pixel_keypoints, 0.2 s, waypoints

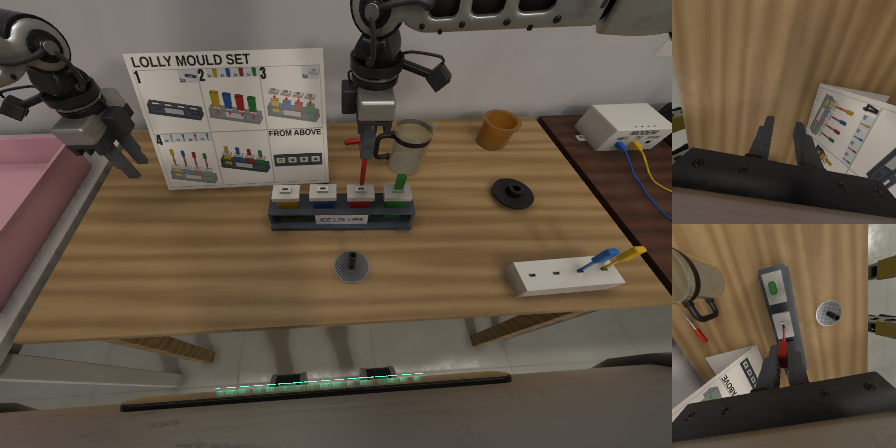R 53 -134 459, 0 54 84, 1 84 -54, 11. L -384 -113 499, 0 54 84, -1 -84 54, 28. Base. Head -4 57. Camera 528, 0 -55 -84

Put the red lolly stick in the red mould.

R536292518528385507529397520 L249326498305398499295425500 B500500500
